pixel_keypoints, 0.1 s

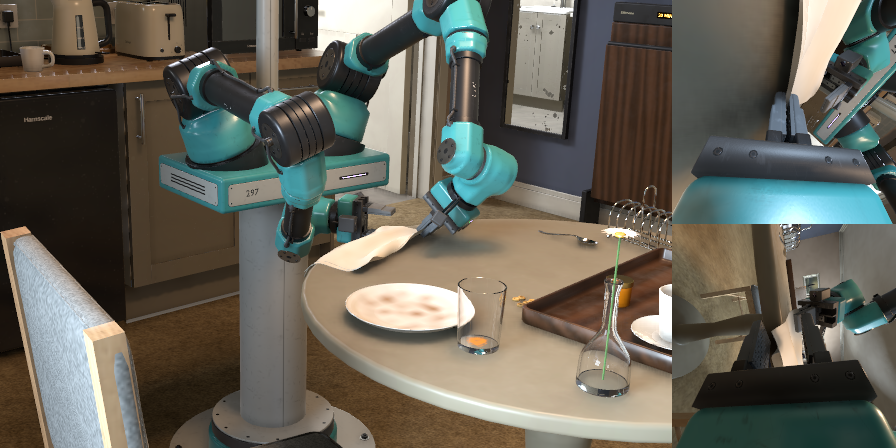R 107 -1 1963, 95 11 -30, 3 -96 -28, 41. L 182 8 1875, -57 58 58, -59 -78 20, 2. Camera 554, 2 -96 -28

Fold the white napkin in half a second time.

R496488500549505497550491503 L628450500587500500592509500
